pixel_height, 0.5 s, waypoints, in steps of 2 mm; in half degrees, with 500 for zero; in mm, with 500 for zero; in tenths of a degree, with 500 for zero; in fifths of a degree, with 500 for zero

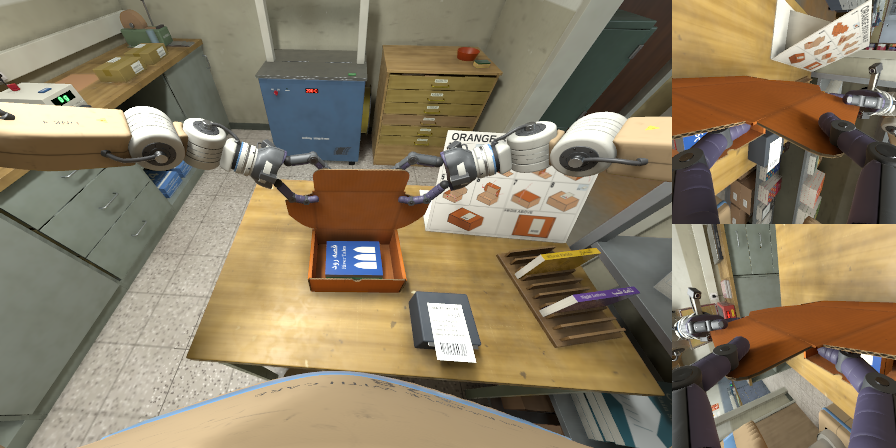R 141 356 386, -86 50 13, 48 86 -14, 62, tips 0 -40 146, 0 39 146. L -35 357 388, 86 51 10, 50 -86 13, 62, tips 0 40 146, 0 -39 147. Base. Head 0 52. Camera 1466, 0 79 62, 100 0 0

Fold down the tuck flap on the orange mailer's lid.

R400193550540488492501i500500500 L318192550540512506500t500499499i500500500 B500500500
